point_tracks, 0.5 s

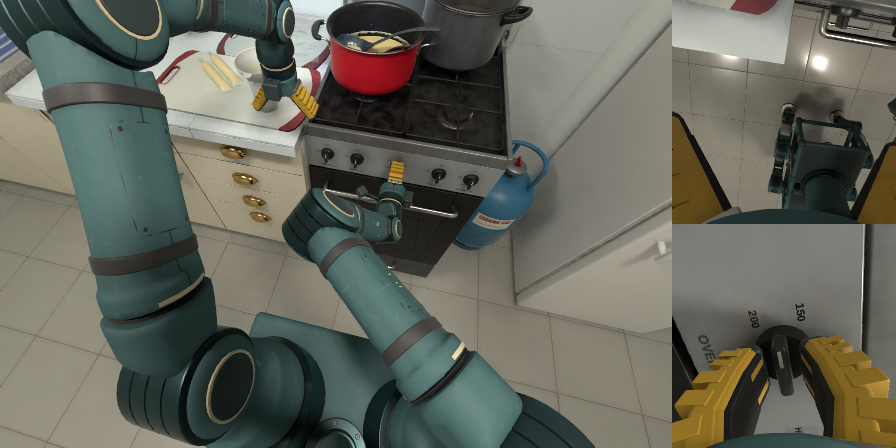R 173 -150 872, 23 -84 49, 0 -50 -87, 23. L -115 -259 696, 0 50 86, 97 21 -12, 87. Camera 1479, 0 -50 -86
0: (388.8, 204.7, 0.813)
1: (393.7, 175.7, 0.890)
2: (396.2, 166.0, 0.853)
10: (276.5, 59.9, 0.592)
11: (307.5, 114.3, 0.689)
12: (263.3, 106.8, 0.702)

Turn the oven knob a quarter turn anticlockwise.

0: (388.3, 207.8, 0.808)
1: (391.9, 183.5, 0.906)
2: (397.5, 162.8, 0.827)
